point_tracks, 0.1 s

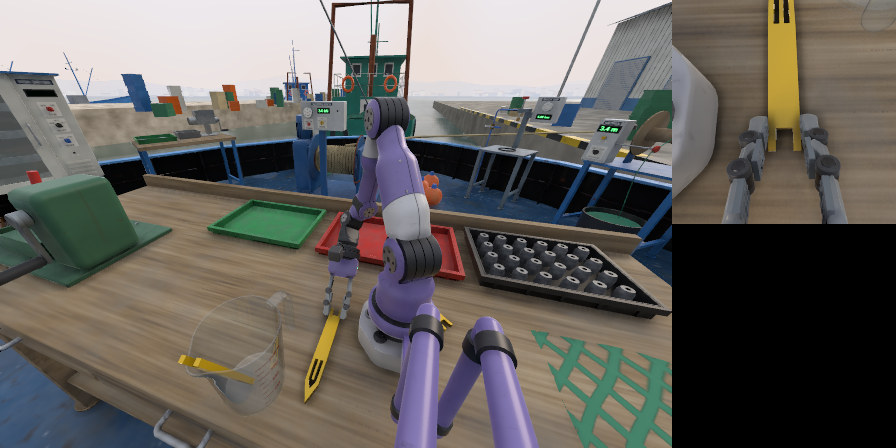R -1 191 501, -19 95 -24, -96 -13 23, 25. Camera 432, 0 -87 -50
0: (344.3, 255.6, 0.529)
1: (344.5, 311.1, 0.496)
2: (325.1, 306.6, 0.506)

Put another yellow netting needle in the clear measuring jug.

0: (344.3, 254.1, 0.527)
1: (339.0, 308.5, 0.496)
2: (330.3, 306.5, 0.501)
